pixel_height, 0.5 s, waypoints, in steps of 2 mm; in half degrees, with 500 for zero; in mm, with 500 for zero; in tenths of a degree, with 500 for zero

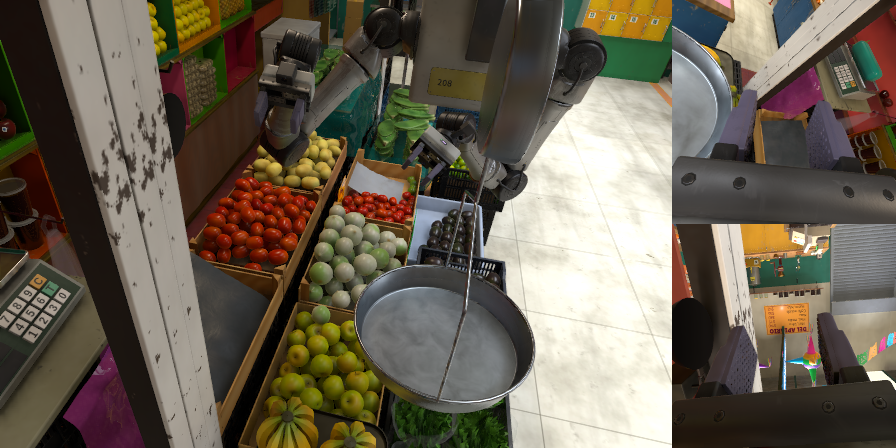R -88 359 798, -18 42 -89, 98 9 -16, 55. L 211 519 917, -59 27 -76, -77 -48 42, 45. Base. Camera 1911, 3 59 80, 100 -5 0

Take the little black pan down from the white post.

R276110786499507490500 L405207652511509430500
